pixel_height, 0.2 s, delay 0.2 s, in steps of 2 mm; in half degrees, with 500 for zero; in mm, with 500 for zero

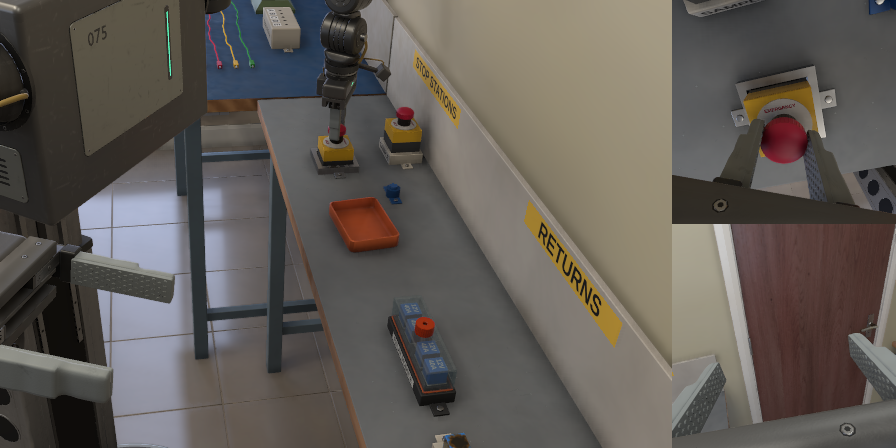R -114 365 405, 99 7 -15, -14 -17 -98, 110. L 51 782 1508, 0 100 0, -23 0 -97, 36. Camera 1724, 4 56 83, 100 -6 0

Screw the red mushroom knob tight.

R127328679 L336128471501608500464
